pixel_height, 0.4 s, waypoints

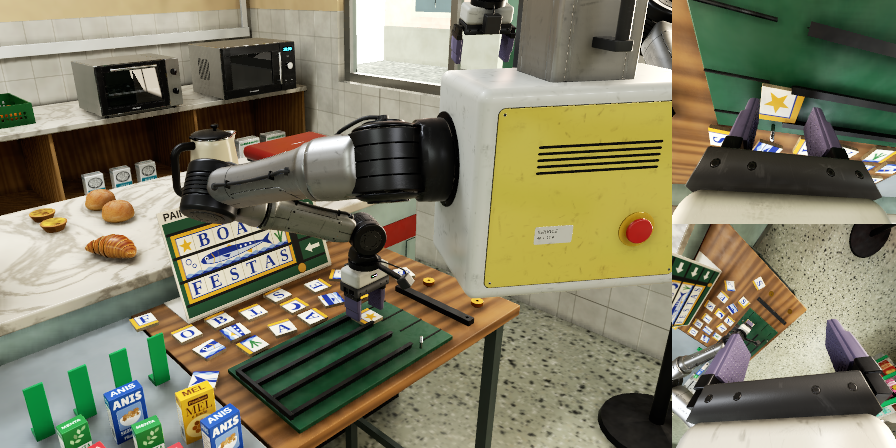R 303 153 1275, -2 98 20, 99 0 12, 94. L 49 654 1089, 0 100 0, -74 0 -67, 57. Base. Camera 697, -1 39 92, 100 2 0

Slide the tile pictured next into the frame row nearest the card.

R479054544 L336300057500432500504 B500500500
